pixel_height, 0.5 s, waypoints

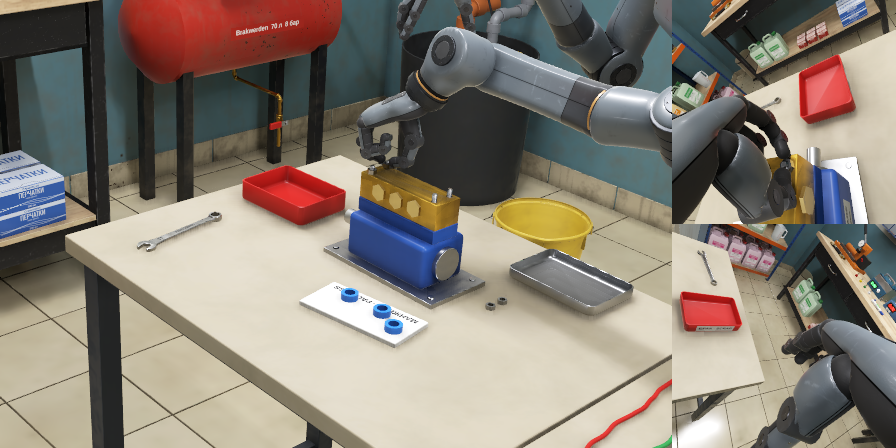R 207 524 1914, 0 100 0, -100 0 3, 96, tips 17 -13 122, 29 106 123, 6 107 125, -18 107 121. L 110 644 1576, 1 100 0, 93 -1 -36, 1, tips 16 -33 108, 25 -57 109, 6 -44 67, -13 -40 60. Base. Camera 787, 2 43 90, 100 -5 0

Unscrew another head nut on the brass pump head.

R437032263 L386166144500428501503t500503500i500497500m500500501r500500501 B500500500
